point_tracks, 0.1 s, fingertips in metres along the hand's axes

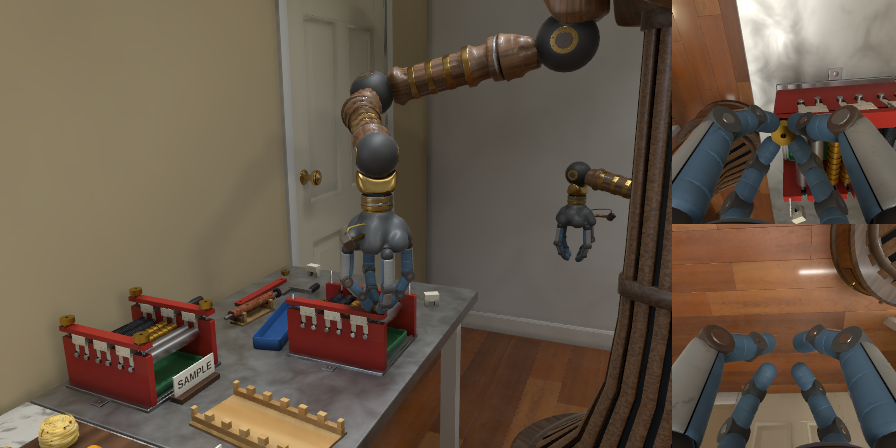R 820 106 1959, 4 97 24, -96 10 -25, 31, tips 0 -25 178, 26 0 179, 0 26 178, -26 0 179. L 81 149 1090, 3 97 23, -97 8 -22, 19, tips 0 19 178, 20 0 178, -1 -20 178, -19 1 178. Base. Camera 1309, -3 -97 -23
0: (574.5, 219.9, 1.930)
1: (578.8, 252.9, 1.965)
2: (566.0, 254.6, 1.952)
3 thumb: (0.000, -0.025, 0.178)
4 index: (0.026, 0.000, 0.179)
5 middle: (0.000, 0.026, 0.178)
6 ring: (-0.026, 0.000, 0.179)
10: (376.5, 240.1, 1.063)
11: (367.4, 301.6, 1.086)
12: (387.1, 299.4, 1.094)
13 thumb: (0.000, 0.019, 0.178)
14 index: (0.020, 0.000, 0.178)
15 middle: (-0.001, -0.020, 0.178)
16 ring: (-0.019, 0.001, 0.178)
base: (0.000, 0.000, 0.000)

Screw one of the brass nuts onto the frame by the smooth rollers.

0: (574.6, 219.9, 1.930)
1: (578.8, 252.9, 1.965)
2: (566.1, 254.5, 1.952)
3 thumb: (0.000, -0.026, 0.178)
4 index: (0.027, 0.000, 0.179)
5 middle: (0.000, 0.025, 0.178)
10: (376.6, 240.8, 1.062)
11: (371.0, 300.9, 1.092)
12: (383.8, 301.4, 1.087)
13 thumb: (0.000, 0.010, 0.173)
14 index: (0.006, 0.000, 0.170)
15 middle: (0.000, -0.006, 0.170)
16 ring: (-0.005, 0.001, 0.170)
